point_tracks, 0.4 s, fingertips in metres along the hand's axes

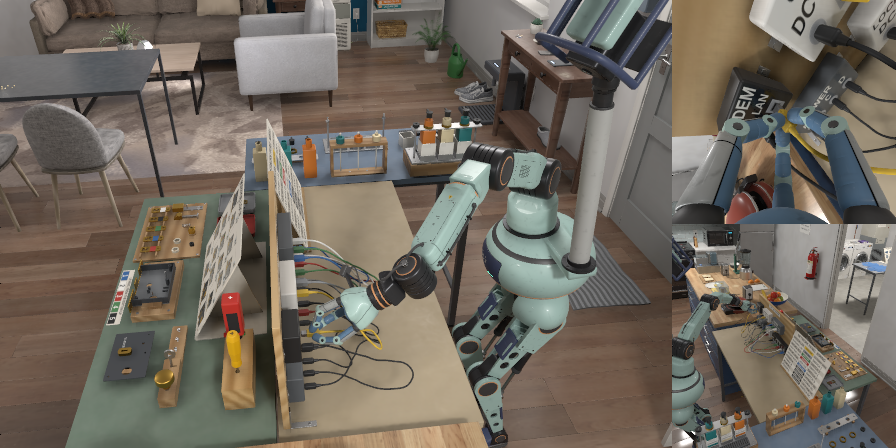R -43 234 1242, -83 50 27, 56 66 50, 7, tips 0 -7 145, 13 5 147, -12 5 146. Base. Camera 1965, -2 -82 -57
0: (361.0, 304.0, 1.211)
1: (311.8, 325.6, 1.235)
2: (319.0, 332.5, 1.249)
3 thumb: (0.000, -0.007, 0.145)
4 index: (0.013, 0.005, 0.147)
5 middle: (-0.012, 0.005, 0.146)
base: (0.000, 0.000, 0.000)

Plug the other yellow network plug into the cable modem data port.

0: (358.7, 304.4, 1.210)
1: (310.5, 326.9, 1.236)
2: (315.7, 332.0, 1.247)
3 thumb: (0.000, 0.000, 0.141)
4 index: (-0.002, -0.002, 0.138)
5 middle: (0.003, -0.002, 0.138)
